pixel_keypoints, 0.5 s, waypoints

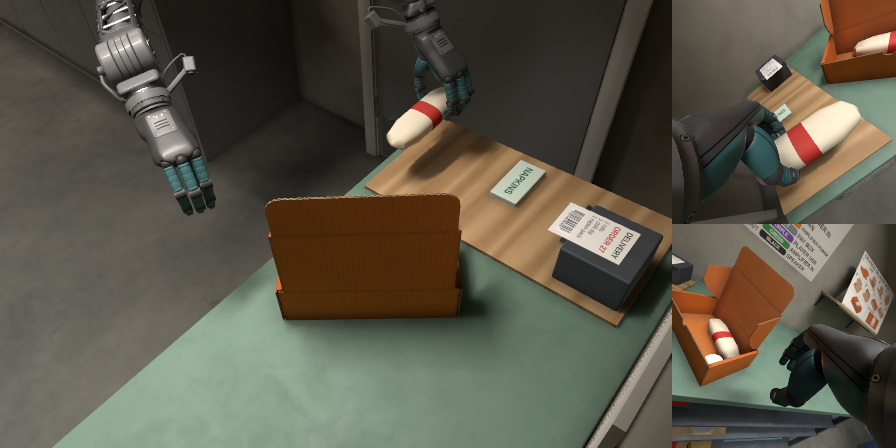R -205 -44 874, 20 81 55, 43 43 -79, 40, tips 15 19 124, 21 74 125, 4 74 125, -12 74 121. L 186 -225 1079, 4 63 78, -67 -56 49, 52, tips 15 -13 124, 21 -81 125, 4 -80 125, -13 -77 122. Base. Camera 1608, -8 -67 -74

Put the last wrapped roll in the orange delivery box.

R336348500359444502369468498t500500500i501500501m500500500r500501500 L601245452586320454606344456t501478497i499515498m500506499r500502500 B500500500
